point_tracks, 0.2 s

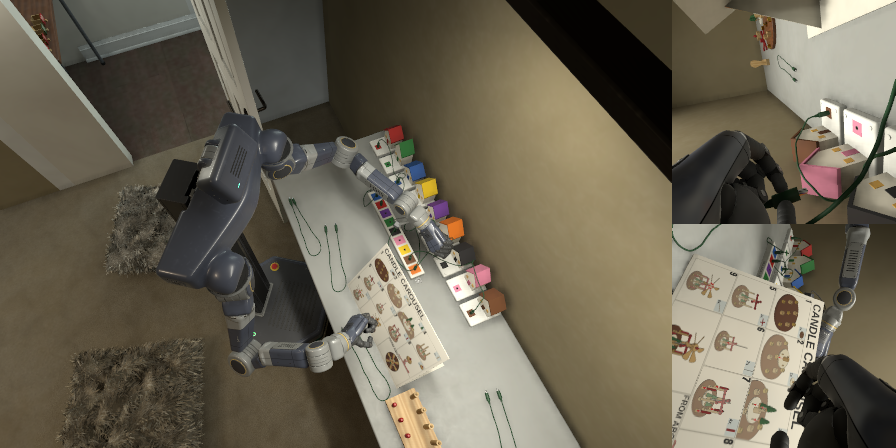R 120 343 1331, 78 37 51, 13 -89 44, 11, tips 17 28 107, 17 66 108, 7 44 74, -10 40 66, -21 39 59. L 413 83 1531, 85 22 47, -2 -89 45, 1, tips 18 -34 106, 19 -56 108, 7 -45 66, -10 -42 58, -21 -40 53. Base. Camera 1607, -3 -45 -89
0: (343.9, 322.8, 1.269)
1: (372.7, 337.4, 1.324)
2: (373.6, 327.4, 1.338)
3: (0.017, 0.028, 0.107)
4: (0.017, 0.066, 0.108)
5: (0.007, 0.044, 0.074)
6: (-0.010, 0.040, 0.066)
7: (-0.021, 0.039, 0.059)
10: (424.3, 239.2, 1.475)
11: (449.0, 243.3, 1.536)
12: (449.8, 248.7, 1.527)
13: (0.018, -0.034, 0.106)
14: (0.019, -0.056, 0.108)
15: (0.007, -0.045, 0.066)
16: (-0.010, -0.042, 0.058)
17: (-0.021, -0.040, 0.053)
base: (0.000, 0.000, 0.000)

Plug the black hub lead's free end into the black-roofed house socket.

0: (343.6, 322.8, 1.269)
1: (372.5, 337.4, 1.324)
2: (373.4, 327.2, 1.338)
5: (0.007, 0.044, 0.073)
10: (424.1, 239.0, 1.475)
11: (448.9, 243.3, 1.536)
12: (449.7, 248.3, 1.527)
13: (0.018, -0.038, 0.105)
14: (0.020, -0.053, 0.106)
15: (0.007, -0.044, 0.065)
base: (0.020, -0.003, 0.000)
